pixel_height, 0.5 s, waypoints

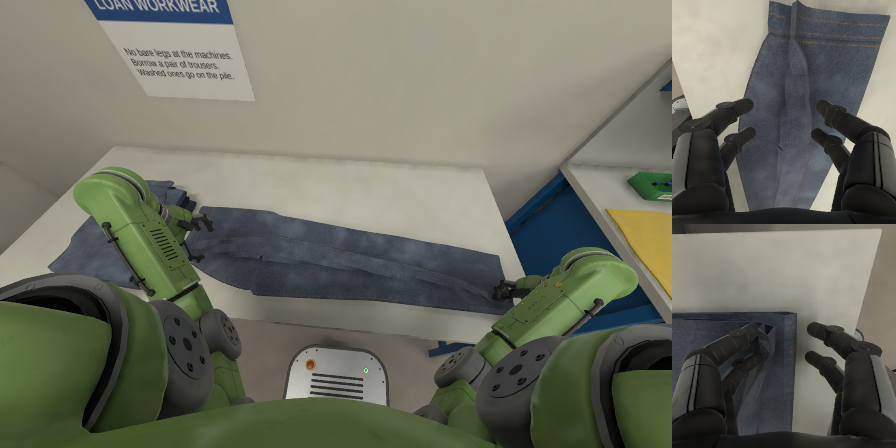R 476 641 159, 0 100 0, -9 0 -100, 50, tips 19 -34 147, 18 33 147, -18 33 147, -18 -34 147. L -380 538 310, 2 98 19, 8 -19 98, 65, tips 19 41 147, 18 -41 147, -18 -41 146, -18 41 147. Base. Camera 667, 0 82 57, 100 0 0

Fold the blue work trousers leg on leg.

R513322028500500500501t500500500i500501500m500500500r500500500 L198241129500500500501i500500500m500500500r500500500 B500500500
